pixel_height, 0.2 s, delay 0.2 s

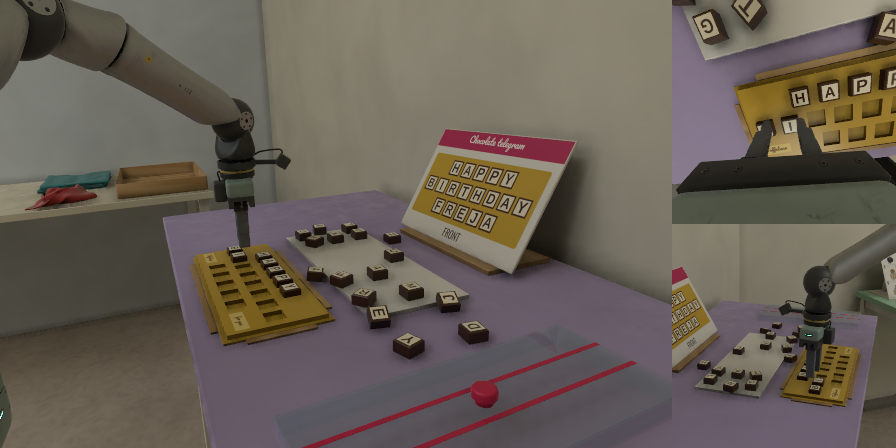R -191 269 882, -1 100 4, 25 4 -97, 36. Camera 322, -1 27 96, 100 4 0

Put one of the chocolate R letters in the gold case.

R272222064521568514500
